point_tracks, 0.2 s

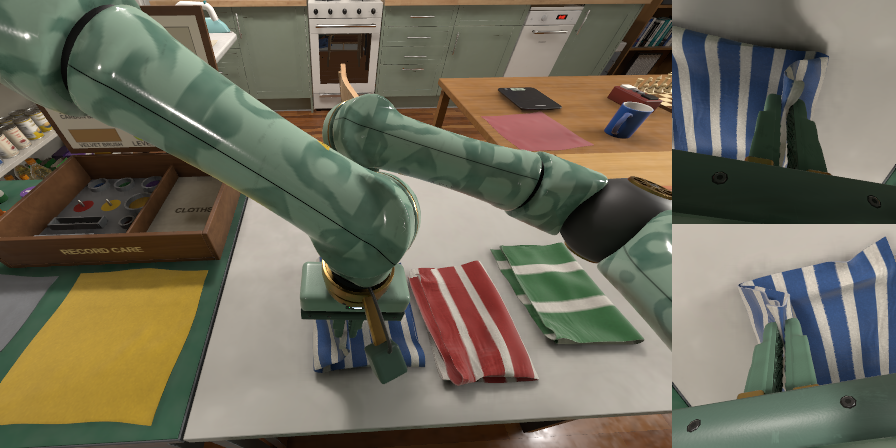R 12 37 472, -8 69 72, 100 5 6, 5. L 13 140 370, -6 68 73, -100 -3 -5, 7. Base. Head 0 46. Camera 1216, 0 -70 -72
0: (350.7, 190.2, 0.386)
1: (335.1, 243.8, 0.471)
2: (349.3, 244.5, 0.472)
10: (354.0, 278.7, 0.283)
11: (334.6, 325.9, 0.369)
12: (354.7, 326.2, 0.371)
base: (0.000, 0.000, 0.000)
head: (0.000, 0.800)

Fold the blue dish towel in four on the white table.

0: (359.3, 191.5, 0.388)
1: (341.8, 244.5, 0.473)
2: (353.2, 245.3, 0.475)
10: (364.7, 280.4, 0.284)
11: (342.0, 326.9, 0.371)
12: (360.6, 327.3, 0.372)
